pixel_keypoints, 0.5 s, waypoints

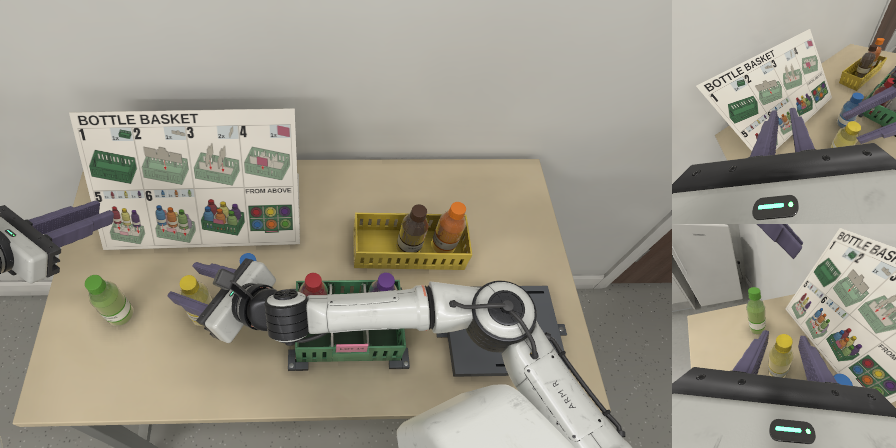R -260 105 934, -74 -11 67, 52 -72 46, 56. L -401 -17 892, 48 -32 81, 82 51 -28, 22. Base. Camera 1812, 3 -52 -85

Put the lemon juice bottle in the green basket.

R393607505346599515359576495 L196520499272493499255474499
